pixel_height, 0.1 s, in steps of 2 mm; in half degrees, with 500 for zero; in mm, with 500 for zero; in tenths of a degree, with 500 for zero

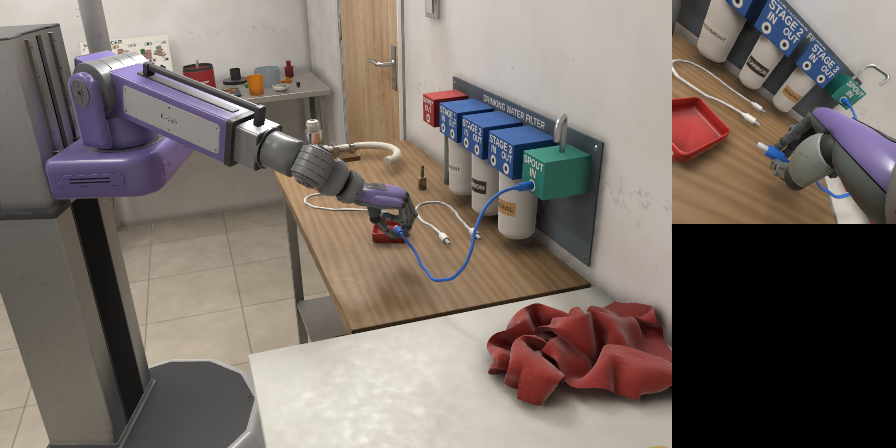R 93 543 1145, 28 96 5, 95 -28 11, 9, tips 16 35 122, 24 60 122, 7 58 123, -8 29 64, -17 31 56. Base. Camera 1415, -3 41 91, 100 6 0

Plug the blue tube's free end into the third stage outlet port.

R407224442512524489491t502521491i498491497m498489494r500500499l500500501 B500500500
